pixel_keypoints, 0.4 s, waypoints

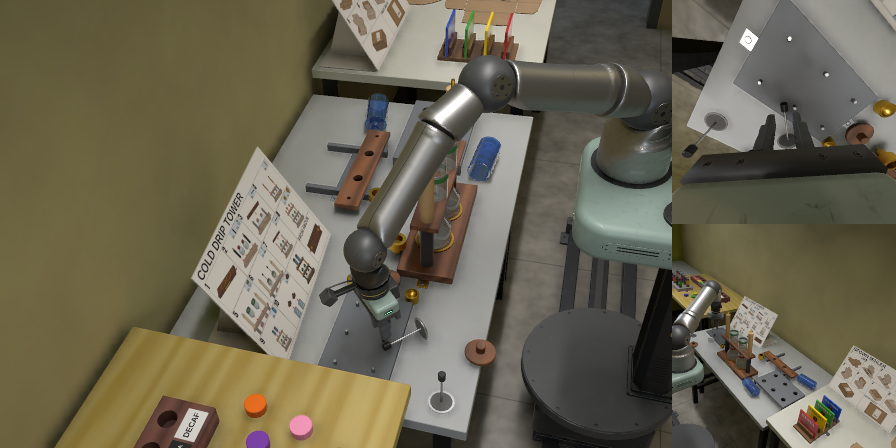R 89 202 1450, 17 70 69, -43 -58 69, 24. Camera 1217, -8 -74 -67

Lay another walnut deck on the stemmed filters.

R537627529550692528540670527
